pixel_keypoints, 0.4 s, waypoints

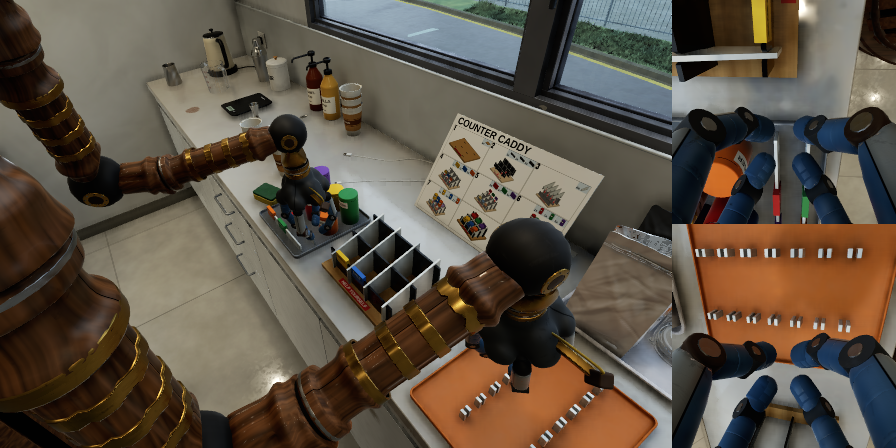R 284 208 619, 29 61 73, -94 4 34, 25, tips 0 -23 179, 22 0 178, 0 22 178, -23 0 178. L -62 9 1024, 15 72 68, -21 70 -69, 30, tips 0 25 179, 25 0 179, 0 -25 179, -25 0 179. Base. Camera 1641, -9 -75 -65

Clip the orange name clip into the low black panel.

R680644500689694502661691499t500500500i500500500m500501500r500500500 L437428609444488599450468601t500500500i500500500m500500500r500500500 B500500500
